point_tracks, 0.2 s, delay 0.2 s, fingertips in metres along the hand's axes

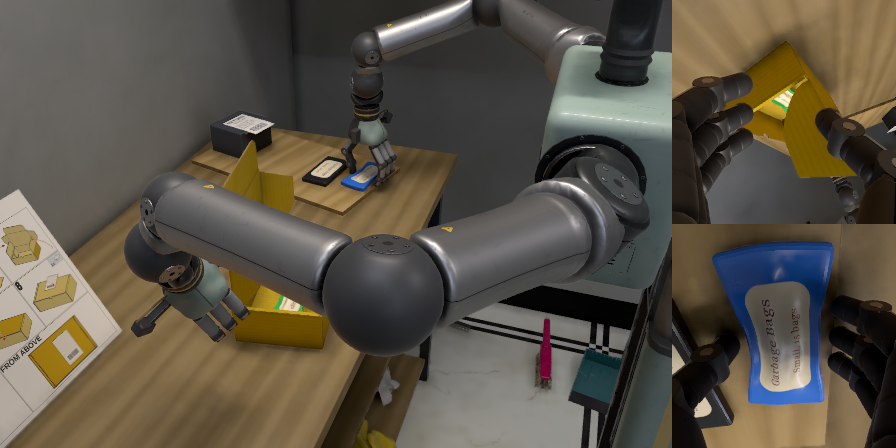R 76 -126 1631, 3 85 53, 82 28 -49, 64, tips 0 -42 144, 23 40 147, 0 40 147, -23 41 146. L -181 119 988, 10 38 92, -67 -65 35, 45, tips 0 32 145, 23 -30 147, 0 -30 147, -23 -30 147. Base. Camera 799, -2 -84 -54
0: (365.9, 126.1, 1.568)
1: (351.7, 167.3, 1.652)
2: (380.9, 175.7, 1.611)
3 thumb: (0.000, -0.042, 0.144)
4 index: (0.023, 0.040, 0.147)
5 middle: (0.000, 0.040, 0.147)
6 ring: (-0.023, 0.041, 0.146)
10: (187.6, 278.4, 0.878)
11: (199.3, 288.2, 1.000)
12: (225.9, 318.4, 0.977)
13 thumb: (0.000, 0.032, 0.145)
14 index: (0.023, -0.030, 0.147)
15 middle: (0.000, -0.030, 0.147)
16 ring: (-0.023, -0.030, 0.147)
base: (0.000, 0.000, 0.000)

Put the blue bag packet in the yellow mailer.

0: (365.7, 126.9, 1.569)
1: (354.3, 169.0, 1.649)
2: (378.5, 175.7, 1.615)
3 thumb: (0.000, -0.033, 0.145)
4 index: (0.023, 0.037, 0.146)
5 middle: (0.000, 0.035, 0.147)
6 ring: (-0.023, 0.037, 0.146)
10: (187.5, 278.3, 0.878)
11: (199.3, 288.2, 1.000)
12: (225.8, 318.3, 0.977)
